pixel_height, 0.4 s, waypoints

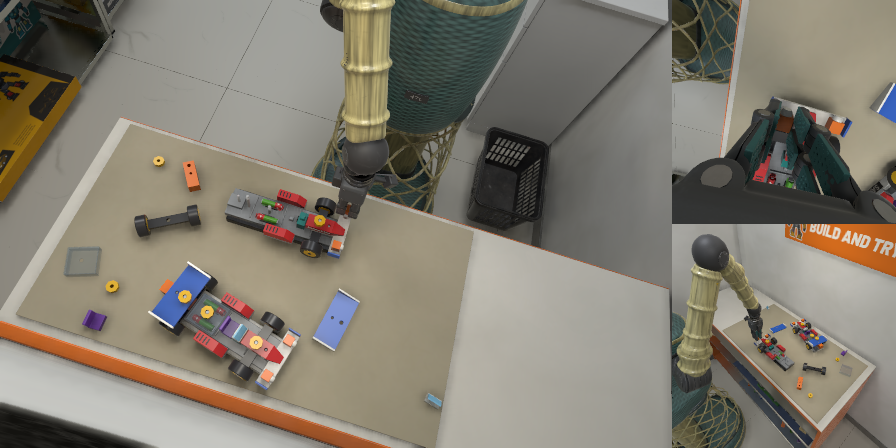R 135 958 477, 0 100 1, -28 1 -96, 19. Base. Camera 1083, 10 91 41, 99 -11 0

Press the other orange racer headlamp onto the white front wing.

R348205120499499499481 B500500500
